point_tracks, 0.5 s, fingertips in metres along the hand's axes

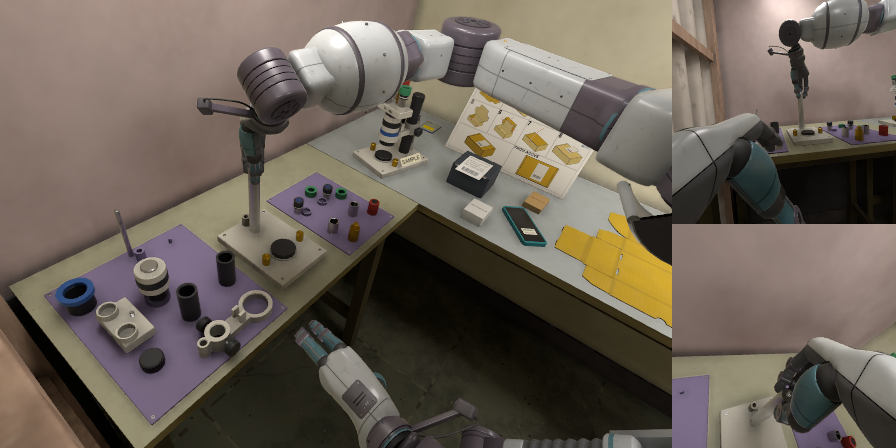R -170 -112 785, -15 76 64, -18 -65 73, 15, tips 20 38 153, 34 73 155, 9 73 155. L 9 235 660, -15 10 98, 71 70 4, 119, tips 21 14 152, 30 -130 154, 6 -130 154. Base. Camera 636, 13 -75 -65
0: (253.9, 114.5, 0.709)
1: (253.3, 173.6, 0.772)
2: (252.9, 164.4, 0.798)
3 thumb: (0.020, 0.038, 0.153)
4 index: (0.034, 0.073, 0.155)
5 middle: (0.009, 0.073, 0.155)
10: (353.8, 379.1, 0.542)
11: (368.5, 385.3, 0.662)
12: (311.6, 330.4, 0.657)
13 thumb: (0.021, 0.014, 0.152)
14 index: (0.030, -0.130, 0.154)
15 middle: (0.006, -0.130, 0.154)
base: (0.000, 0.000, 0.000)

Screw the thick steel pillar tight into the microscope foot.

0: (252.8, 115.1, 0.706)
1: (251.1, 171.9, 0.776)
2: (254.1, 166.7, 0.792)
3 thumb: (0.024, 0.053, 0.149)
4 index: (0.033, 0.067, 0.152)
5 middle: (0.009, 0.066, 0.152)
10: (353.7, 379.6, 0.542)
11: (368.5, 385.6, 0.662)
12: (311.5, 330.7, 0.657)
13 thumb: (0.021, 0.013, 0.152)
